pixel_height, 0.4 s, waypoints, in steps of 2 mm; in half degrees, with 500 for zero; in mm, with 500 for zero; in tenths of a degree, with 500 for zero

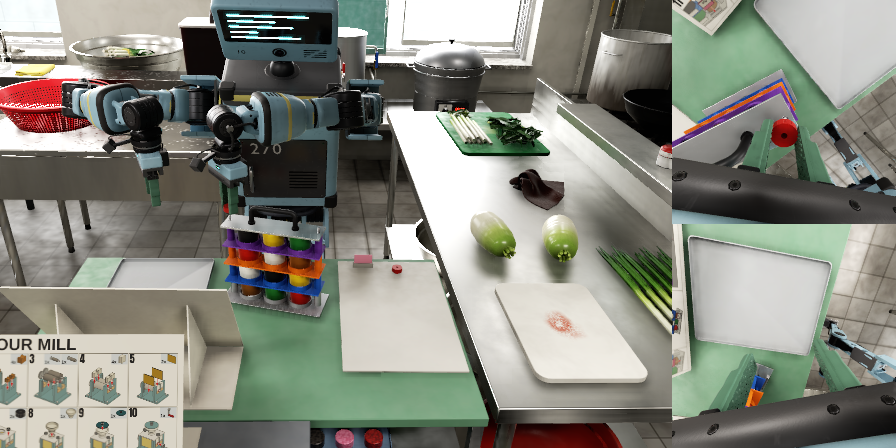R -435 625 1287, -1 100 0, -42 -1 91, 66. L -239 626 1238, -1 100 0, -60 -1 80, 26. Base. Camera 1733, 1 47 88, 100 -3 0

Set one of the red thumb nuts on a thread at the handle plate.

R152194554 L229206552499500500474 B500500500
